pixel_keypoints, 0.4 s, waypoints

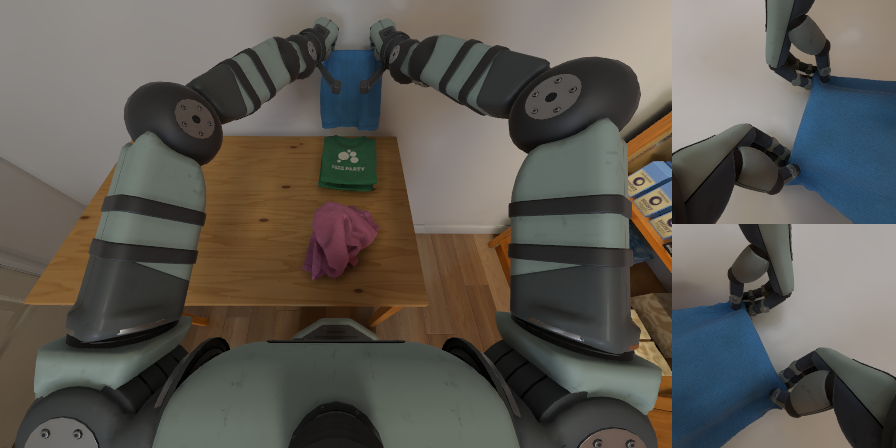R 105 -440 575, 7 -27 96, -33 -91 -24, 2, tips 13 34 103, 17 49 106, 4 49 106, -11 43 102. L -20 -448 581, -2 -28 96, -46 86 24, 0, tips 14 -34 103, 16 -48 106, 3 -46 105, -10 -40 102. Base. Head 0 60. Camera 563, 0 -49 -87

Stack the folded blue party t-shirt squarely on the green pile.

R544224550539263539537254542t502515493i500485494m500494497r500499500 L489223552489261540492253544t501485494i500513495m501505498r500499500 B500500500
